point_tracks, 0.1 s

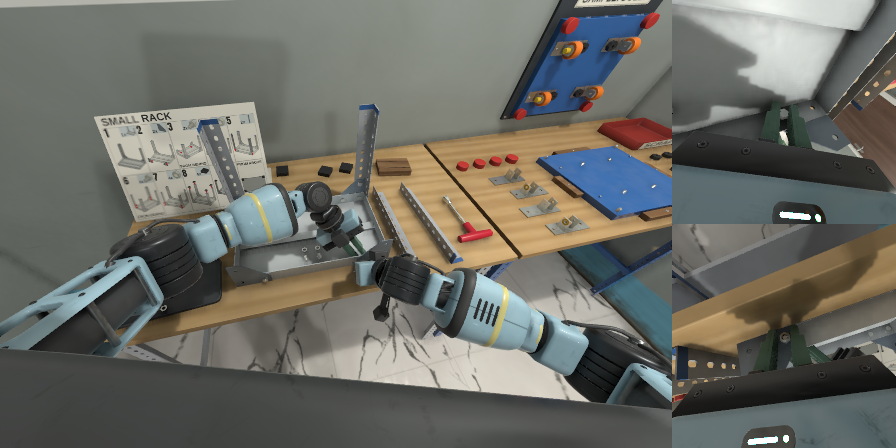R 74 107 643, -24 3 97, -97 6 -24, 18. L 63 81 664, 57 69 46, 82 -49 -29, 12. Base. Head 5 49. Camera 575, 0 -66 -75
0: (383.3, 271.5, 0.526)
1: (370.3, 263.5, 0.647)
2: (356.5, 264.9, 0.638)
10: (333.1, 222.7, 0.609)
11: (363.7, 250.7, 0.659)
12: (353.6, 256.0, 0.668)
base: (0.000, 0.000, 0.000)
head: (0.081, 0.850)

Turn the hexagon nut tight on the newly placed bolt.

0: (382.9, 262.2, 0.527)
1: (370.5, 263.4, 0.646)
2: (356.7, 264.9, 0.637)
10: (334.0, 223.7, 0.608)
11: (363.0, 252.8, 0.659)
12: (355.8, 256.6, 0.665)
head: (0.082, 0.850)
